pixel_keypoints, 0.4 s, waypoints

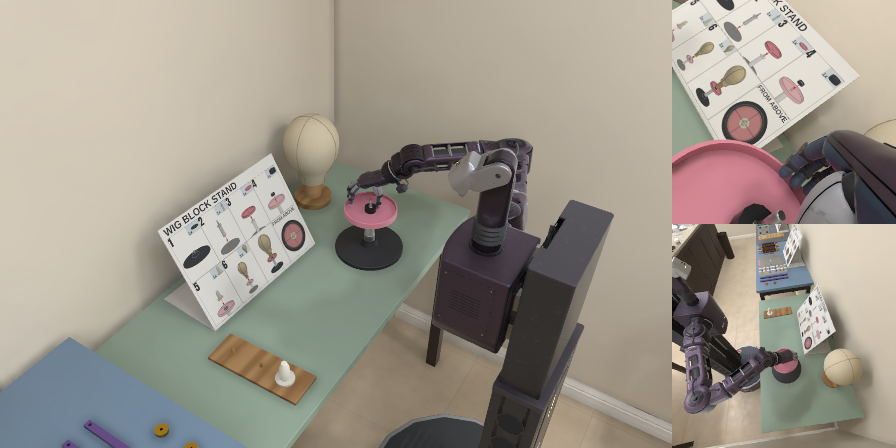R 79 -59 1843, -16 74 66, -96 -26 6, 61, tips 6 3 104, 18 76 106, 3 76 105, -11 76 102, -23 78 91. Base. Camera 1288, 0 -77 -64

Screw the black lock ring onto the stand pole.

R535418498542475497511463498t510499500i500500500m500501500r500499500l500499501
